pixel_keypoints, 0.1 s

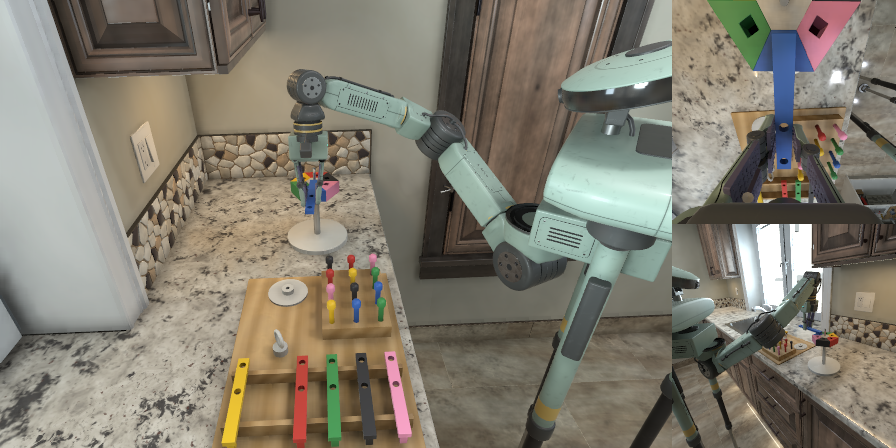R -59 -65 977, 2 92 39, 100 -1 -3, 19. Base. Camera 654, -2 -85 -52

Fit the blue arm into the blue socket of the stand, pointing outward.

R472385502468460502480460502
